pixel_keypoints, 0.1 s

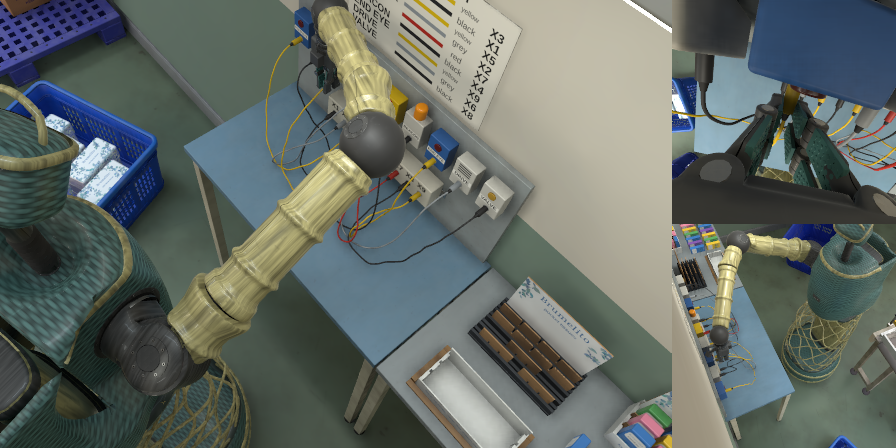R -20 -377 1534, -3 47 88, 65 68 -34, 13. Base. Camera 2272, 6 -49 -87

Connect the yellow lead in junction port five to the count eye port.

R495234502491280500496288503
